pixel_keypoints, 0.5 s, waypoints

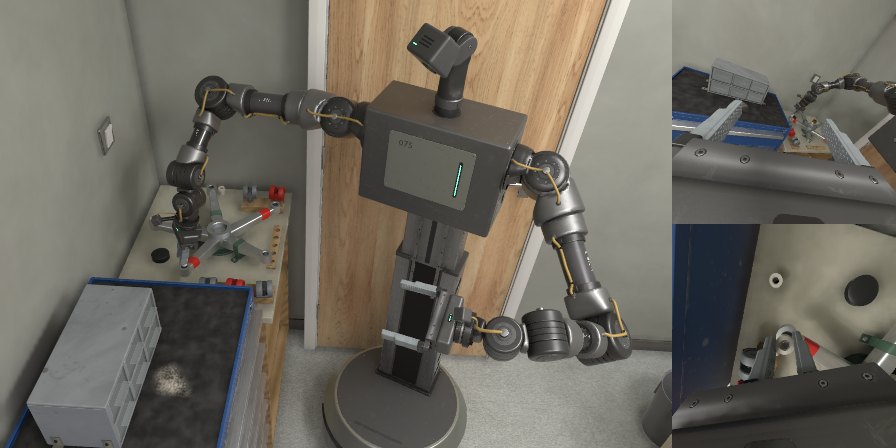R -464 100 1760, -25 80 55, -45 -59 67, 24. L 123 171 1168, -92 -22 31, 37 -75 55, 110. Base. Camera 1360, 4 -76 -64

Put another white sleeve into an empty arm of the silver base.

R350506507347557511345550502 L619650500
